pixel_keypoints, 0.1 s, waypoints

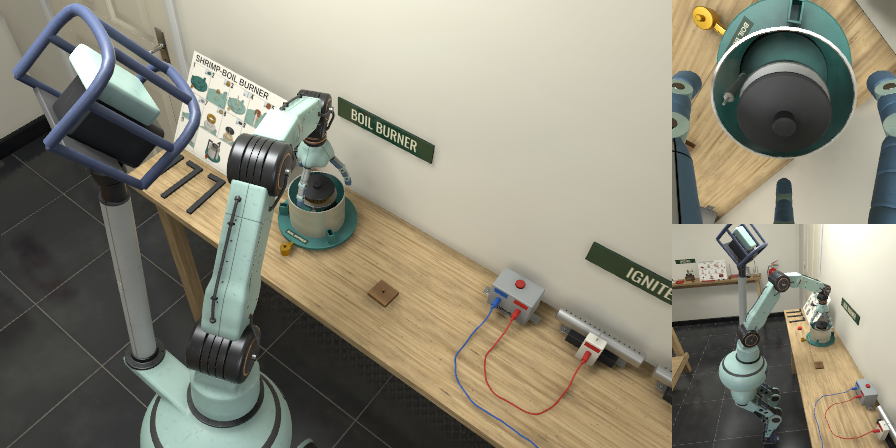R -51 -112 1619, 1 64 77, 49 -67 56, 142, tips 0 -83 146, 72 41 146, -72 41 146. Base. Camera 1330, 0 -64 -76

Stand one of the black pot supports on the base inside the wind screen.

R477385498463464499494405499t500506500i494497500m506496500 B500500500
